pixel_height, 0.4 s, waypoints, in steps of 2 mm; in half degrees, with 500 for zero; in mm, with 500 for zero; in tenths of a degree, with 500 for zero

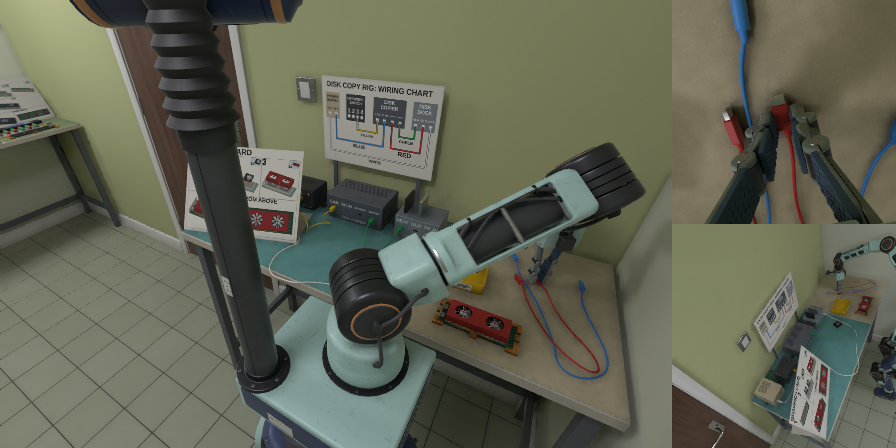R 548 656 700, 0 100 0, 100 0 6, 15. Base. Camera 1527, -1 56 83, 100 2 0

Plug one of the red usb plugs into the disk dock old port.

R540268448500500499493 B500500500
